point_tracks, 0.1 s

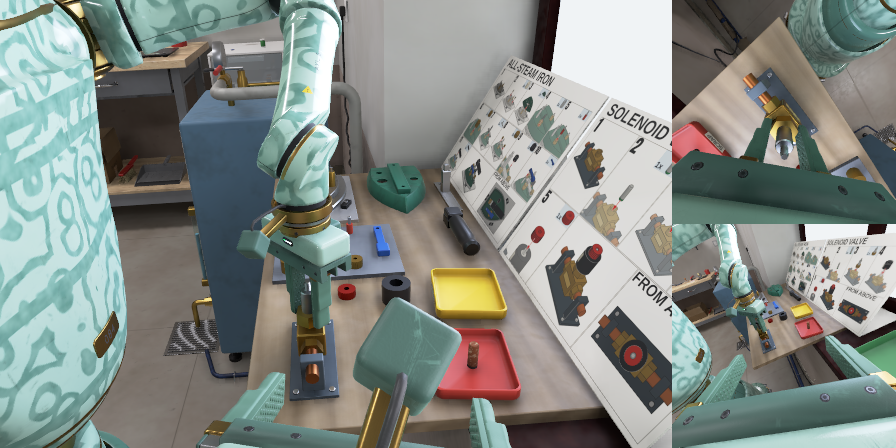R 21 107 297, 18 -9 98, 98 7 -17, 110. L -33 108 654, 4 90 44, -67 -30 68, 34. Camera 465, -5 -89 -45
0: (334.7, 562.3, 0.179)
1: (263.3, 393.9, 0.308)
2: (488.9, 424.6, 0.286)
10: (302.5, 223.3, 0.601)
11: (295.4, 299.7, 0.672)
12: (322.7, 317.6, 0.636)

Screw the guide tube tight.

0: (335.0, 562.5, 0.179)
1: (263.5, 394.1, 0.308)
2: (489.1, 424.7, 0.286)
10: (302.3, 223.4, 0.602)
11: (303.4, 305.2, 0.661)
12: (313.4, 312.0, 0.648)
